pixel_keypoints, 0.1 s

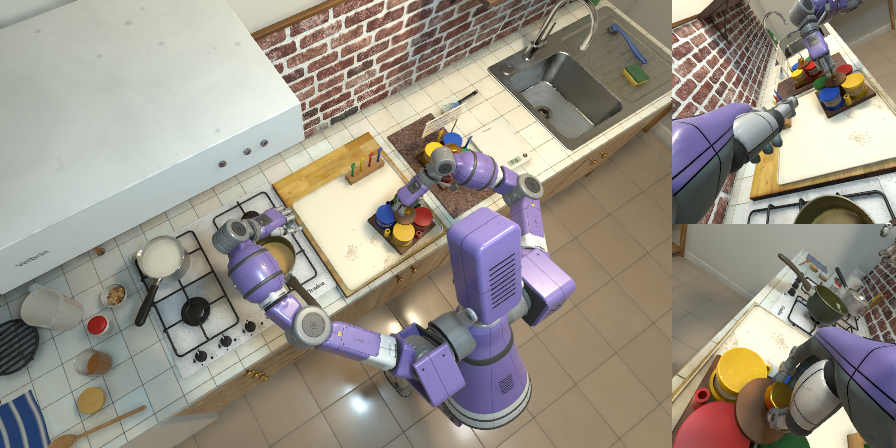R 242 -52 1395, -1 40 91, -86 46 -21, 27, tips 15 26 124, 24 68 125, 6 68 125, -10 43 56. L -164 30 1197, 8 35 94, -64 74 -22, 0, tips 65 -95 80, 23 -80 105, 5 -84 111, -13 -79 106. Base. Camera 1411, 1 -40 -92

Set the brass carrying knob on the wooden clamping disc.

R575452504573473502566479504t502515496i499492498m500492497r500500500 L434492500t500500500i500499500m500499500r500500500
